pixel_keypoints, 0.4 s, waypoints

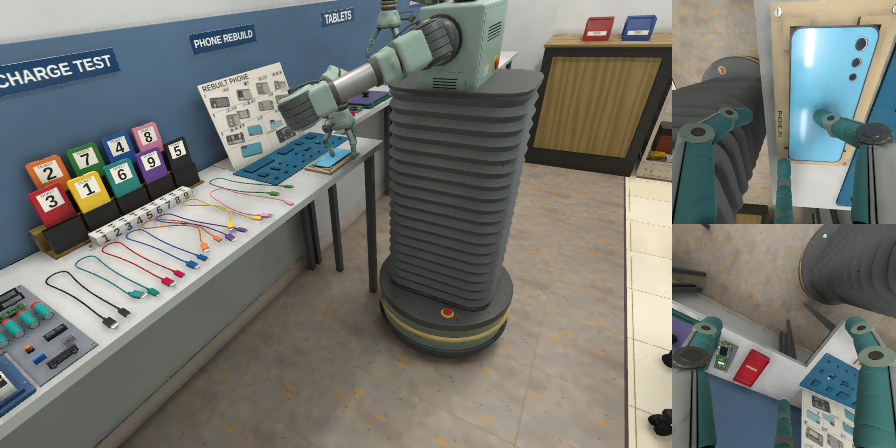R 212 -687 1457, 8 84 54, -54 49 -69, 142, tips 0 -82 147, 71 41 147, -71 41 147. L 34 -253 1266, 16 83 53, -99 10 13, 78, tips 0 45 146, 41 -24 147, -41 -24 147. Base. Camera 1310, -8 -84 -54

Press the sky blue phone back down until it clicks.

R551193499t500500500i500500500m500500500 L502336496494390497524382493t500505501i500500500m500500500 B500500500
